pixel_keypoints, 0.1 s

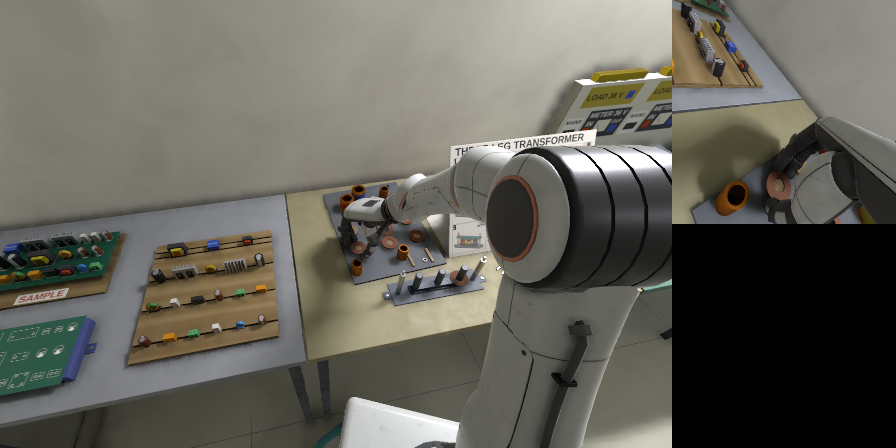R 66 62 878, 0 69 73, -67 -54 51, 40, tips 21 35 177, 34 97 178, 9 97 178, -14 57 90, -30 56 81. Base. Camera 711, 0 -68 -73

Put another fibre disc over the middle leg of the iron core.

R524487500527537505516524496t501508498i499495499m500497499r500500496l501501497
